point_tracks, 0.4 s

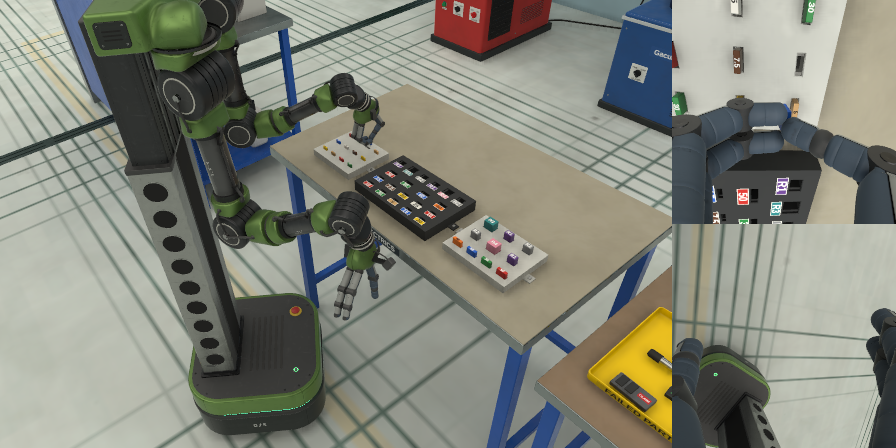R 54 181 1303, -6 96 26, -55 19 -81, 126, tips 0 -75 146, 12 74 147, -12 74 147. L 109 -268 1812, 14 70 70, 78 -51 35, 0, tips 0 7 129, 12 -7 130, -12 -7 130. Base. Camera 1080, -7 -75 -66
0: (361.8, 252.0, 1.272)
1: (373.9, 292.1, 1.363)
2: (341.2, 311.1, 1.244)
3: (0.000, -0.075, 0.146)
4: (0.012, 0.074, 0.147)
5: (-0.012, 0.074, 0.147)
10: (365.0, 108.7, 1.729)
11: (371.2, 138.7, 1.816)
12: (366.5, 141.5, 1.809)
13: (0.000, 0.007, 0.129)
14: (0.012, -0.007, 0.130)
15: (-0.012, -0.007, 0.130)
base: (0.000, 0.000, 0.000)

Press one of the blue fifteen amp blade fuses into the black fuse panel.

0: (361.8, 252.2, 1.272)
1: (373.9, 292.2, 1.363)
2: (341.2, 311.2, 1.244)
10: (368.5, 132.7, 1.628)
11: (380.2, 158.9, 1.720)
12: (375.4, 162.9, 1.716)
13: (0.000, 0.004, 0.128)
14: (0.012, -0.006, 0.129)
15: (-0.012, -0.005, 0.129)
